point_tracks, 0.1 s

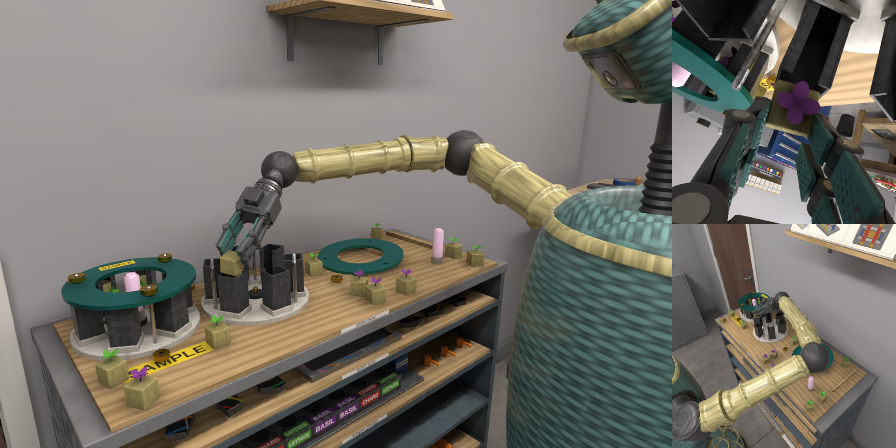R -208 51 967, -34 77 -54, 94 21 -27, 35. Base. Camera 1362, 0 -96 -28
0: (258.7, 204.3, 1.032)
1: (222.5, 244.7, 0.975)
2: (245.9, 250.8, 0.960)
base: (0.000, 0.000, 0.000)

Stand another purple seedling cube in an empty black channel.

0: (259.3, 206.1, 1.030)
1: (223.8, 246.9, 0.972)
2: (245.7, 252.6, 0.958)
